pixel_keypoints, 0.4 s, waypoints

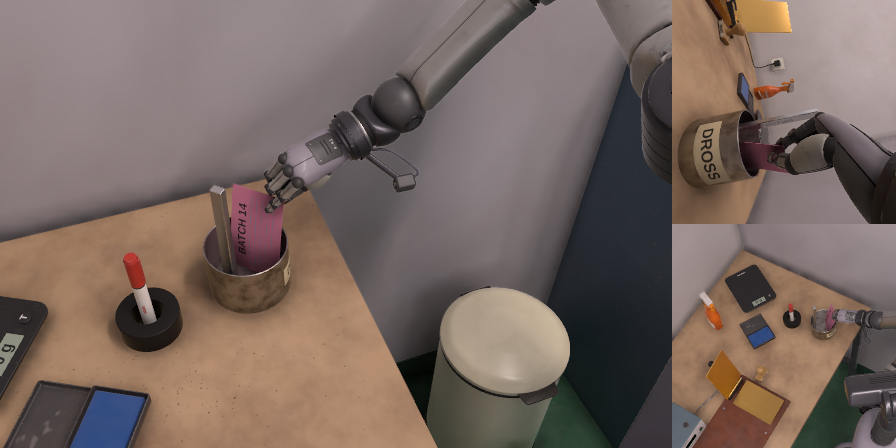R -80 -27 927, -65 53 54, -53 18 -83, 0, tips 14 32 105, 17 44 106, 5 38 53, -9 36 47. Camera 1525, 0 -70 -72

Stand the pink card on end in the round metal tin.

R498384499445463506429470493t500488500i498514499m500500505r500498505
